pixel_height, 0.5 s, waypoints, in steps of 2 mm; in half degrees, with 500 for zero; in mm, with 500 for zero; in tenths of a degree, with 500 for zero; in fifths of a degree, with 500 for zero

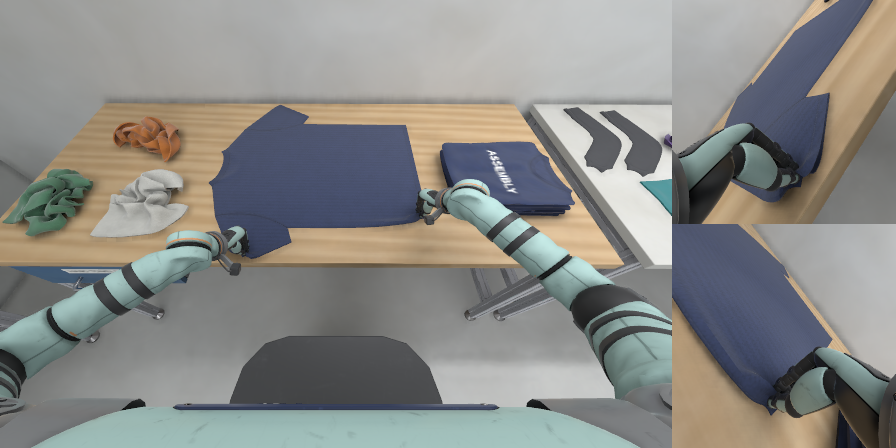R 254 600 436, 0 100 2, -26 -2 97, 0, tips 13 30 105, 18 41 105, 4 43 106. L -250 600 310, 0 100 2, -21 2 -98, 0, tips 12 -31 105, 18 -40 105, 4 -41 105. Base. Head 0 53. Camera 1414, 0 84 55, 100 0 0

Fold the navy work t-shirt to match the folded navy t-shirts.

R420209410500500500500t504533483i497479488m501488493 L243247411500500500501t505466482i496520488m500511494 B500500500
